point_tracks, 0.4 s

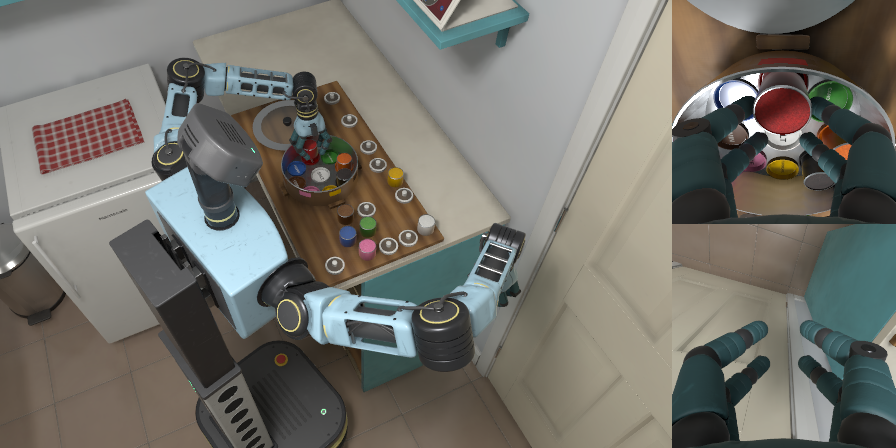R 359 154 1337, 12 52 84, -64 -61 47, 26, tips 19 -21 131, 19 21 131, -19 21 131, -19 -21 131. L -70 -218 1710, 6 64 76, 91 -35 22, 42, tips 19 28 131, 19 -30 132, -19 -23 130, -19 23 130. Base. Camera 1337, -4 -58 -81
0: (497.3, 265.7, 1.236)
1: (498.8, 296.5, 1.326)
2: (483.4, 283.1, 1.348)
3: (0.019, -0.021, 0.131)
4: (0.019, 0.021, 0.131)
5: (-0.019, 0.021, 0.131)
6: (-0.019, -0.021, 0.131)
10: (307.3, 117.0, 1.618)
11: (321.0, 145.6, 1.717)
12: (301.6, 152.2, 1.703)
13: (0.019, 0.028, 0.131)
14: (0.019, -0.030, 0.132)
15: (-0.019, -0.023, 0.130)
16: (-0.019, 0.023, 0.130)
base: (0.000, 0.000, 0.000)

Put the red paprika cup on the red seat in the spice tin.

0: (497.3, 265.6, 1.236)
1: (498.8, 296.4, 1.326)
2: (483.4, 283.1, 1.348)
3: (0.019, -0.021, 0.130)
4: (0.019, 0.021, 0.130)
5: (-0.019, 0.021, 0.130)
6: (-0.019, -0.021, 0.130)
10: (308.0, 123.1, 1.638)
11: (319.3, 151.7, 1.734)
12: (304.8, 156.7, 1.724)
13: (0.019, 0.024, 0.131)
14: (0.019, -0.024, 0.131)
